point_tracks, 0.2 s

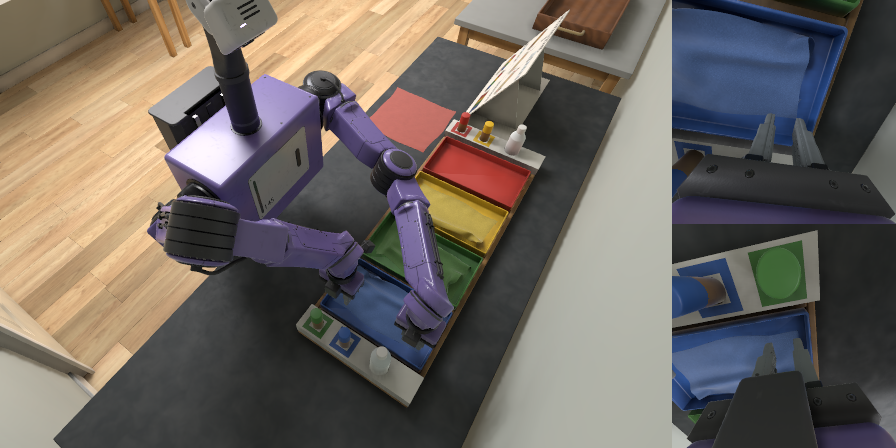R 15 177 999, 2 56 83, -82 -46 34, 27. L 182 268 934, 3 56 83, 82 46 -33, 27. Base. Camera 1800, -3 -56 -83
0: (340.4, 271.7, 0.900)
1: (348.9, 298.7, 0.992)
2: (333.4, 289.0, 1.007)
10: (420.4, 319.1, 0.835)
11: (421.6, 343.2, 0.926)
12: (403.8, 332.1, 0.942)
base: (0.000, 0.000, 0.000)

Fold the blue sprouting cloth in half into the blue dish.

0: (340.4, 271.6, 0.902)
1: (348.9, 298.6, 0.993)
2: (333.4, 289.0, 1.009)
10: (420.3, 319.2, 0.835)
11: (421.6, 343.3, 0.927)
12: (403.8, 332.2, 0.943)
base: (0.000, 0.000, 0.001)
